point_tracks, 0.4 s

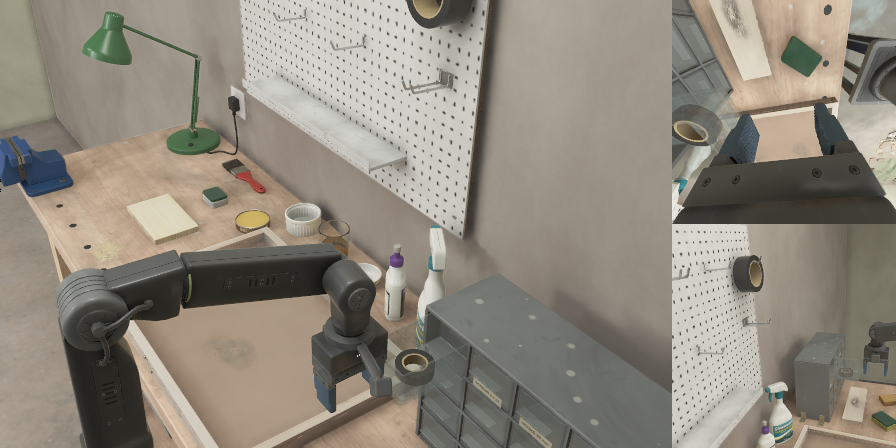R 20 239 1074, 0 84 54, -83 30 -46, 69. Camera 1046, 0 -84 -54
0: (348.9, 323.5, 1.009)
1: (373.1, 374.4, 1.094)
2: (322.8, 399.0, 1.053)

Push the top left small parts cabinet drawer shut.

0: (389.4, 306.2, 1.041)
1: (409.8, 357.1, 1.127)
2: (362.4, 380.4, 1.085)
